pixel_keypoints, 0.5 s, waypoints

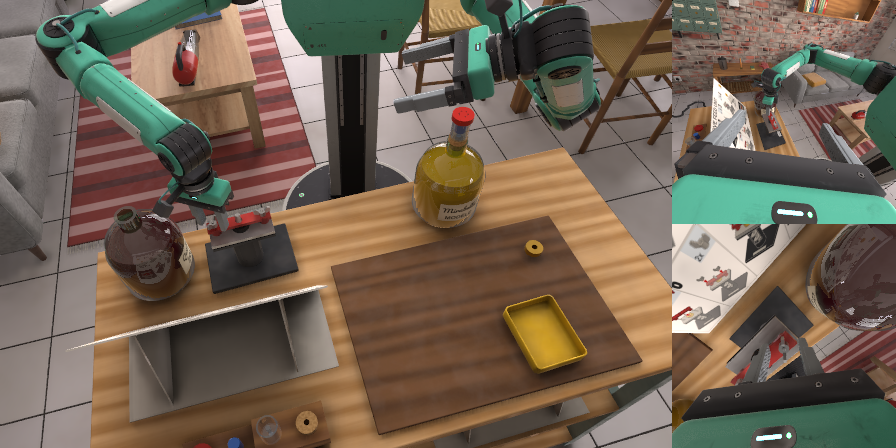R -257 -5 1012, 3 60 80, -95 -23 20, 42. L 106 -215 721, -91 11 41, 18 -78 60, 110. Base. Camera 975, -4 -59 -81

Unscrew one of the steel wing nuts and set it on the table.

R362437500381493507371496492 L653254500574246500566324500 B500500500
